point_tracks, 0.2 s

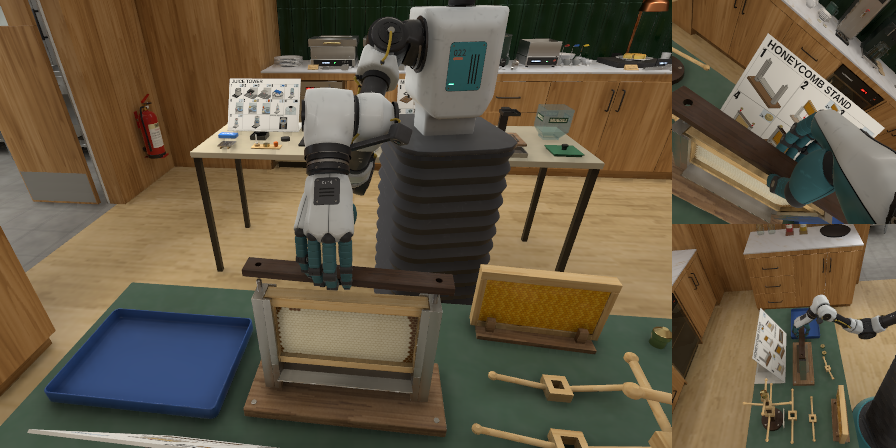R 10 68 544, 8 87 49, -8 50 -86, 26, tips 16 25 124, 21 67 126, 4 66 125, -13 66 122, -27 62 109. Base. Camera 599, -2 -86 -50
0: (335.0, 194.7, 0.485)
1: (343.1, 261.2, 0.564)
2: (340.8, 280.9, 0.524)
3: (0.016, 0.025, 0.124)
4: (0.021, 0.067, 0.126)
5: (0.004, 0.066, 0.125)
6: (-0.013, 0.066, 0.122)
7: (-0.027, 0.062, 0.109)
base: (0.000, 0.000, 0.000)

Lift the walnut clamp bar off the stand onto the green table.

0: (335.0, 194.7, 0.485)
1: (342.6, 264.0, 0.558)
2: (341.0, 277.5, 0.531)
3: (0.017, 0.053, 0.115)
4: (0.020, 0.049, 0.121)
5: (0.005, 0.058, 0.122)
6: (-0.013, 0.061, 0.120)
